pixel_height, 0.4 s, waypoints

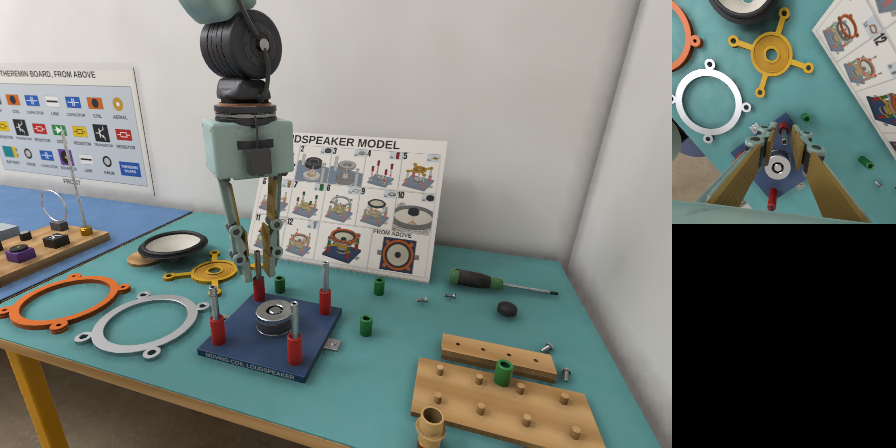R -131 292 564, 0 100 1, 88 -1 47, 29. Camera 375, 1 36 93, 100 -2 0

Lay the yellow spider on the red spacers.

R233246088499468500541
